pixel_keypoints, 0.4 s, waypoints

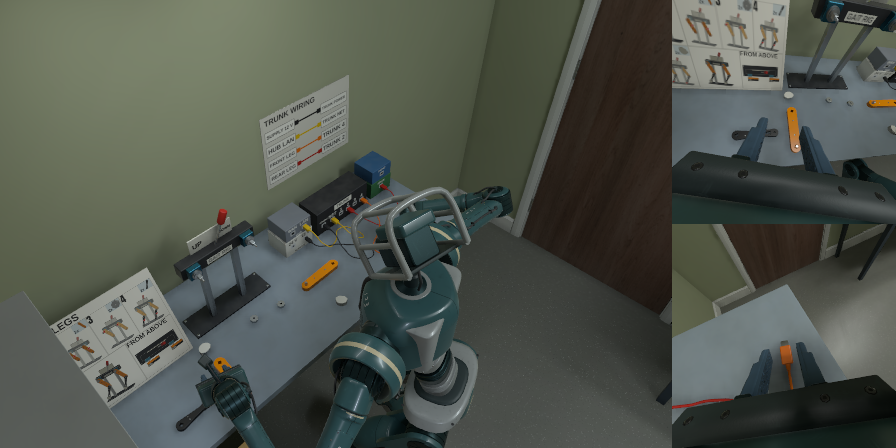R 371 14 1991, 58 29 76, 51 60 -62, 35. L -303 377 1332, -40 -1 92, 86 -35 37, 45. Base. Camera 1443, -1 -71 -70

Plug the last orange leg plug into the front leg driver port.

R583496507594505505601515509 L389744501 B500500500
